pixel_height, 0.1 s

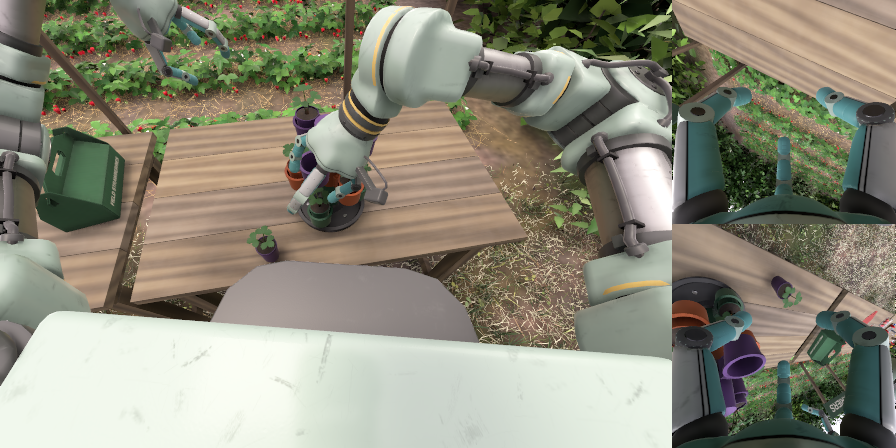R -47 341 263, -49 87 -3, -87 -49 -5, 81, tips 0 -49 147, 42 24 147, -42 24 147. L -265 264 534, 29 87 41, -50 50 -71, 81, tips 0 49 146, 42 -24 146, -42 -24 147. Base. Camera 613, 0 87 50, 100 0 0

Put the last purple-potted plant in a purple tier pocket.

R292210221500497498501t500501500i500500500m500500500 L202055349500500500501t500500500i500500500m499500500 B500500500
